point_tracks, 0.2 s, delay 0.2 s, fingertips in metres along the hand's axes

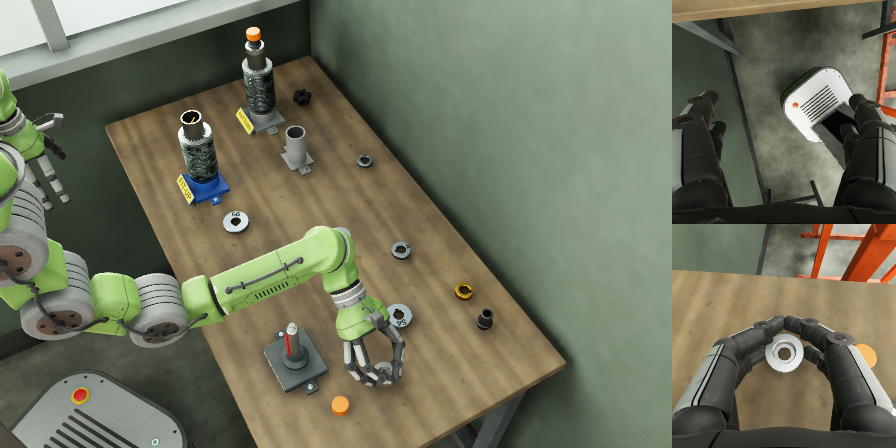R 93 270 1200, 43 89 15, -82 46 -36, 0, tips 19 -6 146, 18 7 147, -18 28 146, -18 -28 146. L -589 -94 1393, 22 63 75, 34 67 -66, 126, tips 18 74 147, 18 -74 147, -18 -74 147, -18 74 147. Camera 1934, 0 -62 -79
0: (358.4, 314.7, 1.182)
1: (391.1, 369.5, 1.204)
2: (382.4, 375.4, 1.197)
3 thumb: (0.019, -0.006, 0.146)
4 index: (0.018, 0.007, 0.147)
5 middle: (-0.018, 0.028, 0.146)
6 ring: (-0.018, -0.028, 0.146)
10: (20.7, 136.7, 1.303)
11: (55.8, 200.7, 1.344)
12: (51.8, 157.1, 1.441)
13 thumb: (0.018, 0.074, 0.147)
14 index: (0.018, -0.074, 0.147)
15 middle: (-0.018, -0.074, 0.147)
16 ring: (-0.018, 0.074, 0.147)

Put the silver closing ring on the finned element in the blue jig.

0: (336.5, 281.9, 1.173)
1: (376.1, 331.5, 1.203)
2: (368.6, 338.7, 1.194)
3 thumb: (0.019, -0.004, 0.145)
4 index: (0.018, 0.002, 0.145)
5 middle: (-0.018, 0.024, 0.145)
6 ring: (-0.018, -0.023, 0.146)
10: (20.4, 136.7, 1.303)
11: (55.7, 200.7, 1.344)
12: (51.6, 157.1, 1.441)
